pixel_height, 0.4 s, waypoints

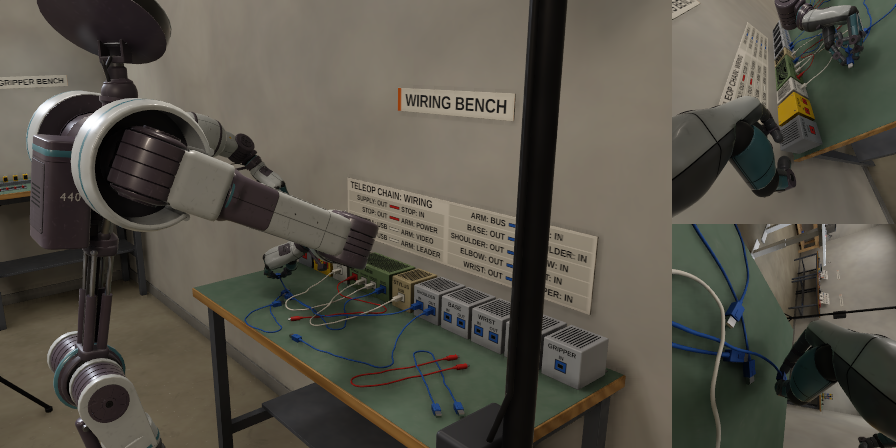R -197 682 1864, -13 71 69, -98 -1 -18, 3, tips 21 42 152, 24 75 154, 9 55 80. L -215 535 2165, 24 92 31, -80 1 60, 15, tips 24 -34 133, 26 -83 135, 9 -54 93. Base. Camera 739, 0 27 96, 100 2 0

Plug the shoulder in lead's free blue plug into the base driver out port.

R291271068498522491497t501505499i500496499m500501499 L278206205500500500499t500500500i500499500m500500500 B500500500
